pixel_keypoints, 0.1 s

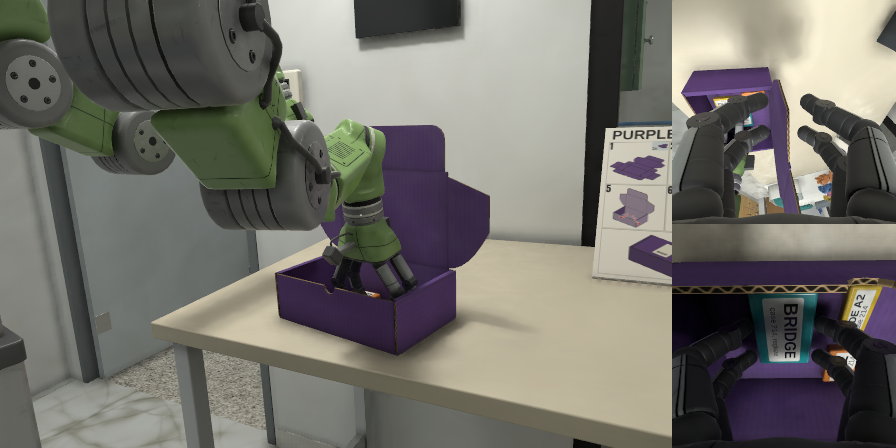R 65 132 851, 15 93 32, -76 -10 65, 58, tips 18 -37 146, 18 37 147, -18 37 146, -18 -37 146. L -43 -85 1010, 41 90 14, 63 -39 67, 30, tips 18 23 147, 18 -23 147, -18 -23 147, -18 23 147. Base. Camera 352, -6 -97 -22

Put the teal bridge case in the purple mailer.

R529485491561601488518586494t500495500i500504500m500504500r500495500 L449342499485423501466438497t500500500i500500500m500500500r500500500 B500500500
